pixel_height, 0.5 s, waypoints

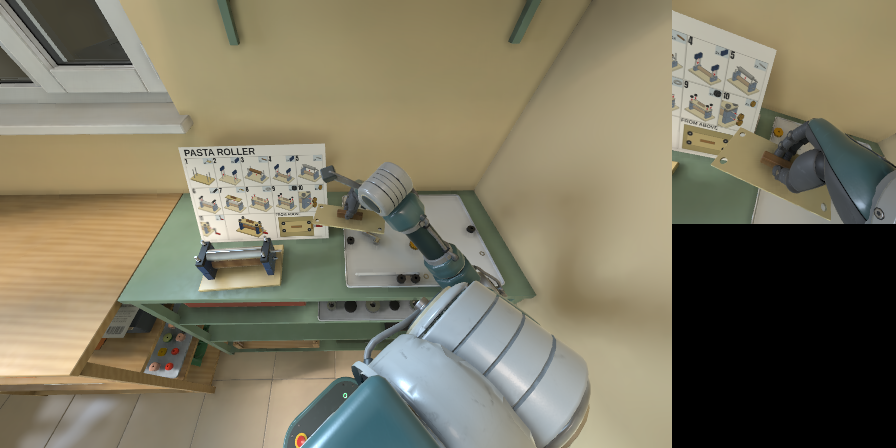R 35 443 410, -28 96 5, 19 0 98, 9, tips 16 35 124, 24 58 125, 7 59 125, -10 43 56, -22 42 51. Base. Head -39 50. Camera 617, 0 77 64, 100 0 0

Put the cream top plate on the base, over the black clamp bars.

R275220172500481501491t503522492i498489496m499489495r500500500l500500500 B500500500
